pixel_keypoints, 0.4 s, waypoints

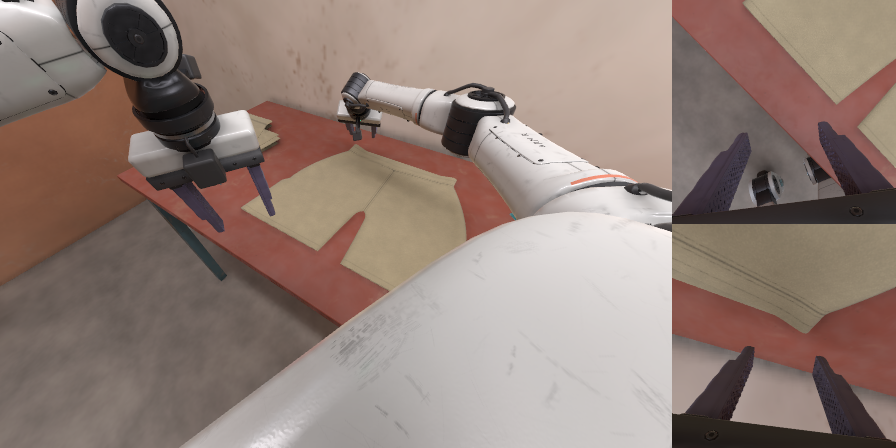R 95 -327 799, 17 -2 98, -97 -20 16, 67. L -159 -16 389, 1 52 85, 93 -32 19, 78. Base. Head -35 50. Camera 1290, 0 -64 -77

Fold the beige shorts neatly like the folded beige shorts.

R523339499536364501516361498 L381419831427458748396460809 B500500500
